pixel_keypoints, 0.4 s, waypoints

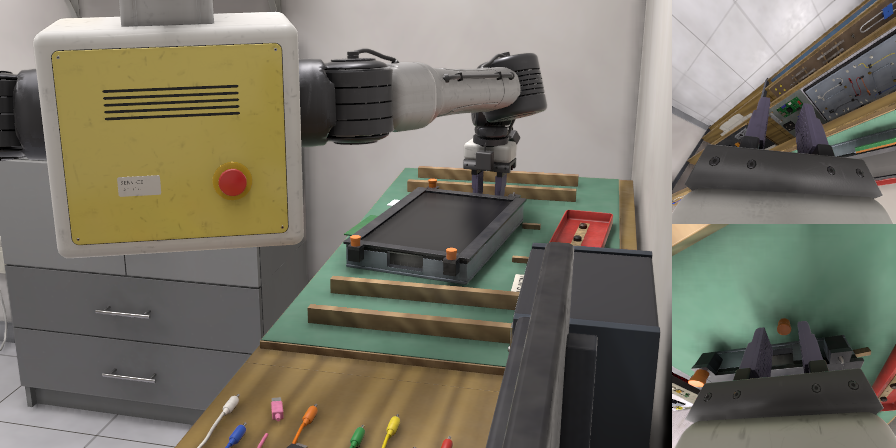R 310 -65 1889, 2 95 31, 91 12 -41, 34. L -219 -49 1668, 2 95 31, 91 -14 39, 34. Base. Camera 586, -2 -95 -31

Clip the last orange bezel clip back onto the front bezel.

R652377503638461503662465503 L374360500 B500500500
